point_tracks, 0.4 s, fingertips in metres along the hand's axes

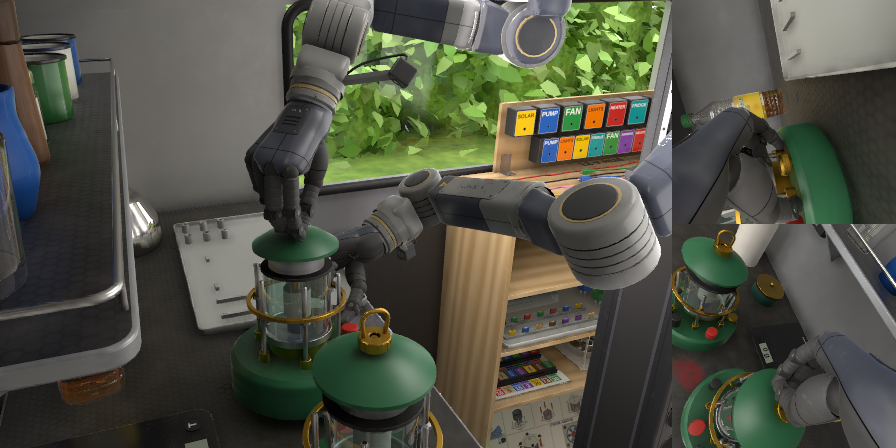R -43 3 686, 1 92 40, -49 35 -80, 0, tips 20 51 117, 22 56 124, 6 51 120, -10 42 56, -22 42 51. L -22 126 817, -24 83 -50, 96 13 -24, 37, tips 9 -11 123, 13 -83 125, 6 -43 73, -9 -41 65, -21 -39 58. Base. Camera 503, 0 -92 -40
0: (294.8, 123.5, 0.638)
1: (302.8, 222.7, 0.694)
2: (293.4, 228.8, 0.678)
3 thumb: (0.020, 0.051, 0.117)
4 index: (0.022, 0.056, 0.124)
5 middle: (0.006, 0.051, 0.120)
6 ring: (-0.010, 0.042, 0.056)
7 little: (-0.022, 0.042, 0.051)
10: (339.2, 240.8, 0.878)
11: (338.7, 318.0, 0.811)
12: (299.1, 311.1, 0.824)
13 thumb: (0.009, -0.011, 0.123)
14 index: (0.013, -0.083, 0.125)
15 middle: (0.006, -0.043, 0.073)
16 ring: (-0.009, -0.041, 0.065)
17 little: (-0.021, -0.039, 0.058)
base: (0.000, 0.000, 0.000)

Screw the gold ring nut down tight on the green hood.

0: (292.4, 124.7, 0.641)
1: (303.3, 221.4, 0.702)
2: (288.8, 230.9, 0.677)
3 thumb: (0.014, 0.033, 0.125)
4 index: (0.023, 0.059, 0.125)
5 middle: (0.007, 0.062, 0.127)
6 ring: (-0.010, 0.040, 0.063)
7 little: (-0.021, 0.040, 0.057)
10: (338.4, 248.4, 0.878)
11: (340.3, 326.5, 0.811)
12: (299.9, 320.4, 0.826)
13 thumb: (0.015, -0.011, 0.124)
14 index: (0.015, -0.083, 0.125)
16 ring: (-0.010, -0.041, 0.065)
